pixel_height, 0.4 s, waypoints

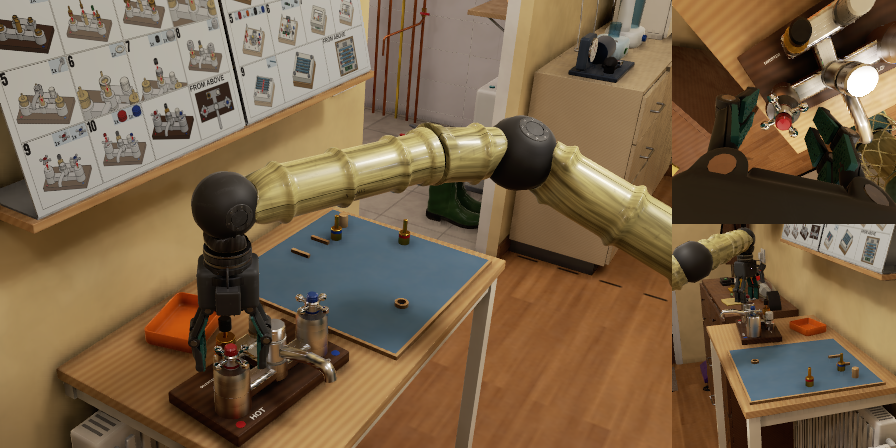R -129 656 860, 0 100 0, 99 0 11, 72. Base. Camera 781, 1 46 89, 100 -3 0

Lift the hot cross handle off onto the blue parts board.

R231351126500500500460 B500500500
